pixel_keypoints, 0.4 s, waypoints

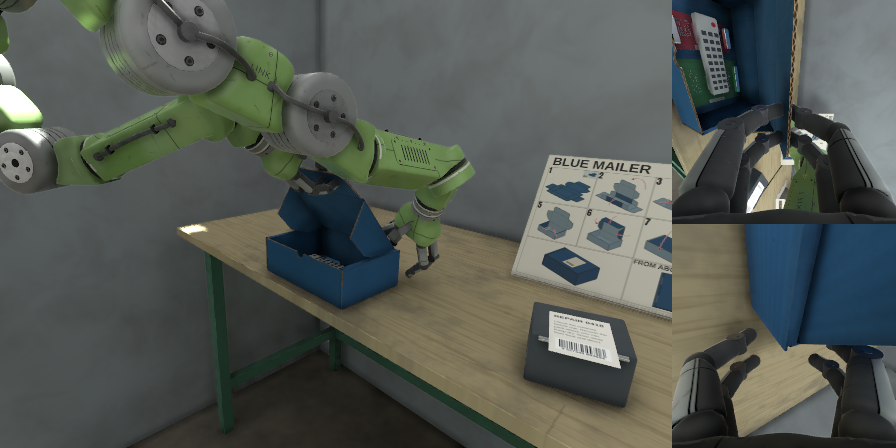R 146 72 875, -18 65 74, -67 -63 39, 60, tips 18 -38 146, 18 38 146, -18 38 146, -18 -38 147. L -14 -86 735, 63 31 71, 37 -93 8, 0, tips 18 7 146, 18 -6 145, -18 -6 145, -18 7 146. Base. Camera 1165, 1 -96 -28

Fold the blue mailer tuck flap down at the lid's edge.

R584494502580567500551528502t500499500i500499500m500500500r500499499 L432456505487454499485470505t500482490i500521489m500523488r500476485 B500500500
